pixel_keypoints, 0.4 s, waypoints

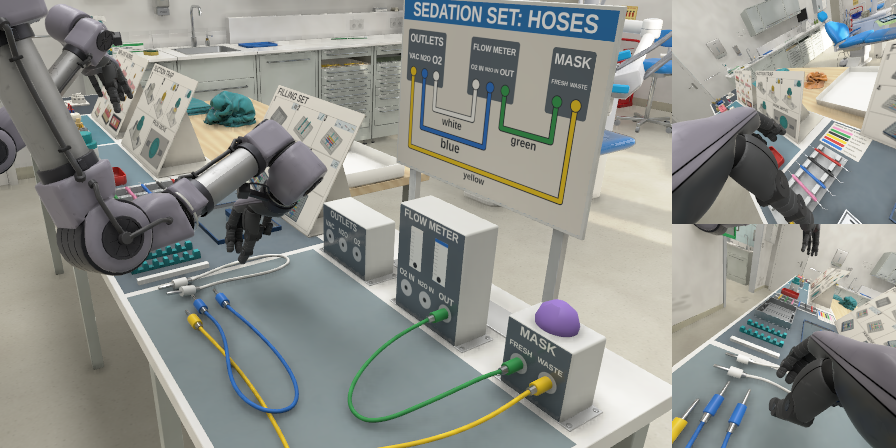R -177 49 1083, -29 91 30, -46 -41 79, 28, tips 15 25 124, 22 68 125, 5 69 125, -11 40 66, -27 38 59. L -509 -291 1406, 21 86 47, 15 44 -88, 96, tips 15 12 123, 26 -105 124, 5 -106 125, -16 -106 122, -40 -102 103. Base. Camera 1430, 0 -92 -39

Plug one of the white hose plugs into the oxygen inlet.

R419448499408549497398529501t500500500i500500501m500500500r500500500l500500499 L266241500282326500290307500 B455491616
